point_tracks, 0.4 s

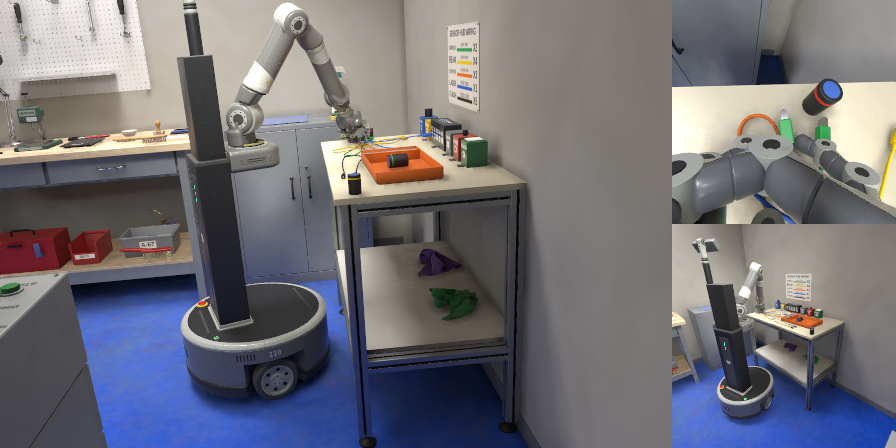R 101 -385 2525, 36 51 78, 93 -25 -26, 13, tips 0 -15 164, 30 -52 60, 0 22 177, -30 -53 59. Base. Camera 1274, -8 -95 -30
0: (348.6, 119.3, 2.432)
1: (354.1, 138.0, 2.530)
2: (361.2, 135.8, 2.521)
3: (0.000, -0.015, 0.164)
4: (0.030, -0.052, 0.060)
5: (0.000, 0.022, 0.177)
6: (-0.030, -0.053, 0.059)
base: (0.000, 0.000, 0.000)

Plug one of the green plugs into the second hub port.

0: (348.9, 118.6, 2.434)
1: (354.4, 137.3, 2.532)
2: (361.7, 135.0, 2.523)
3: (0.000, -0.015, 0.163)
4: (0.030, -0.051, 0.058)
5: (0.000, 0.022, 0.180)
6: (-0.030, -0.052, 0.057)
